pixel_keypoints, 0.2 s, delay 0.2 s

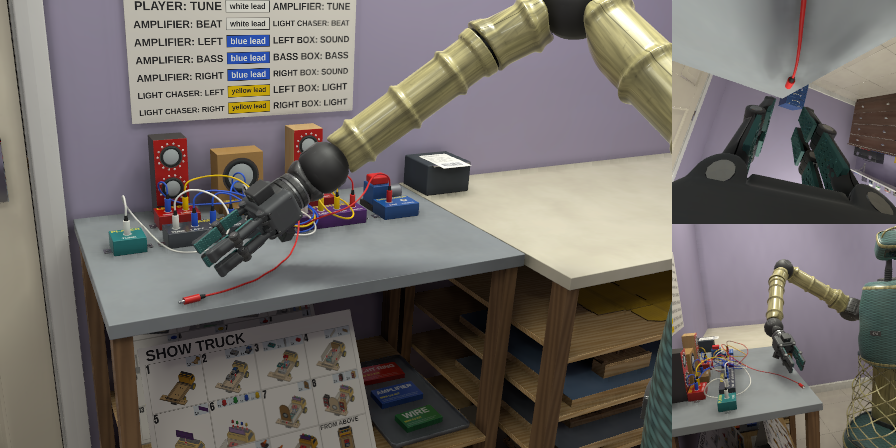R -189 46 1111, -73 61 -33, 58 29 -76, 34. Base. Camera 503, 3 -94 -34

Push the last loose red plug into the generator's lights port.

R435484499370544499385560499 B500500500
